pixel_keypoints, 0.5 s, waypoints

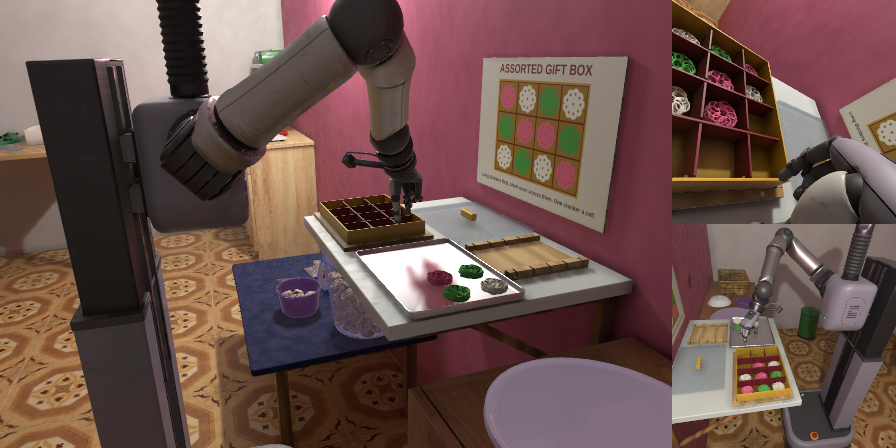R 137 -22 1015, 4 94 33, 48 -31 82, 29, tips 13 11 104, 12 68 105, 5 36 62, -8 34 55. Base. Camera 382, -4 -95 -32

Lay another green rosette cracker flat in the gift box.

R635438332627546332635529345t500500500i500500500m500500499r500500499 B500500500
